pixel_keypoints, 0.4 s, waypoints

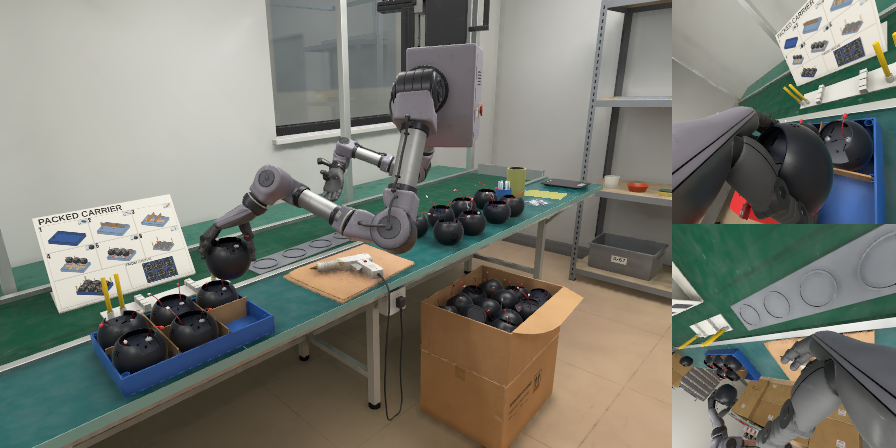R -52 -145 1689, -30 12 -95, -2 99 13, 88, tips 15 -5 124, 25 98 125, 5 98 126, -15 98 122, -38 95 107. L -270 79 1134, -8 99 13, 100 8 -5, 96, tips 15 12 123, 26 -110 122, 5 -110 123, -16 -103 122, -39 -100 104. Base. Camera 605, -4 -95 -29

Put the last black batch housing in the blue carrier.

R495440500486418500485465501t500500500i500500500m500500500r500500500l500501499 L396475500414547500373542500t500470502i497534506m500517502r500506501l500500500 B498500524
